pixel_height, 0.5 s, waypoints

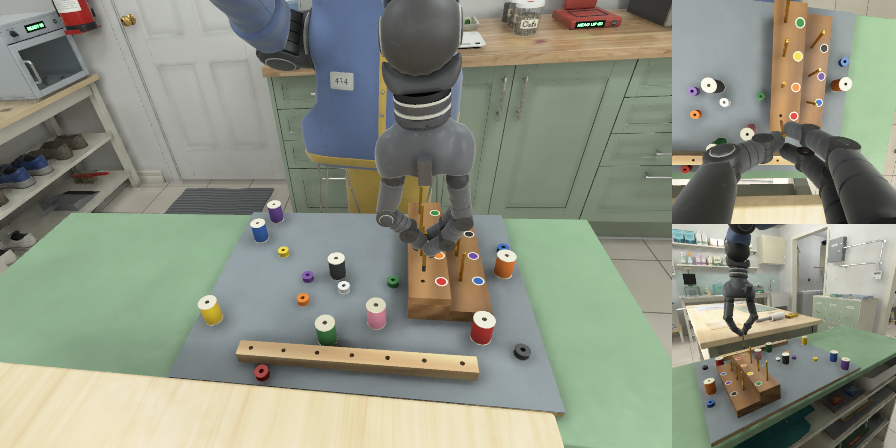R 93 345 407, 8 100 5, 99 -8 -15, 0, tips 0 -11 176, 15 8 178, -15 5 176. Camera 509, -5 61 79, 100 9 0

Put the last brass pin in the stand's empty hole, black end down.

R424241149t500504498i500496498m500500500
